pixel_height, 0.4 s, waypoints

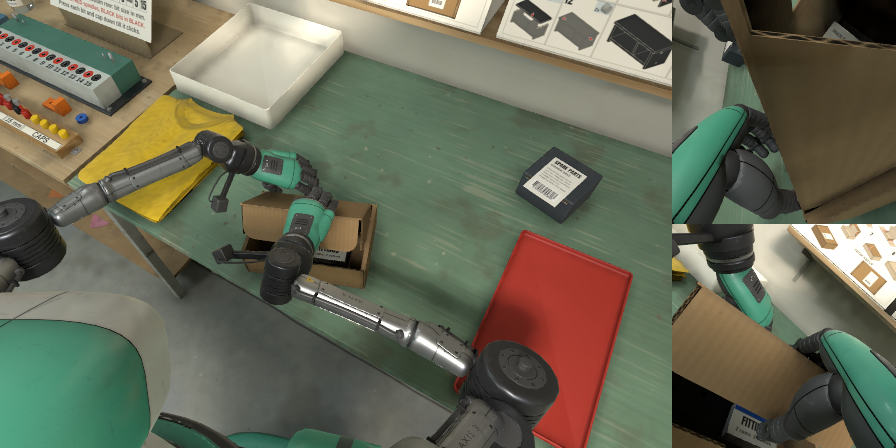R -91 707 469, 8 91 40, 20 -40 89, 80, tips 15 3 126, 21 97 127, 4 99 126, -13 97 122, -28 97 106. L -139 773 607, 8 94 33, -99 4 15, 50, tips 15 -14 124, 21 -79 125, 4 -80 125, -12 -80 121, -27 -82 109. Base. Camera 838, -5 83 56, 100 6 0

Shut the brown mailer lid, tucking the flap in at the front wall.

R311226120492497502485t500503500i500499500m500499500r500499500l500500500 L292190064500500500501t500501500i501499500r500500500l500501500 B500500500
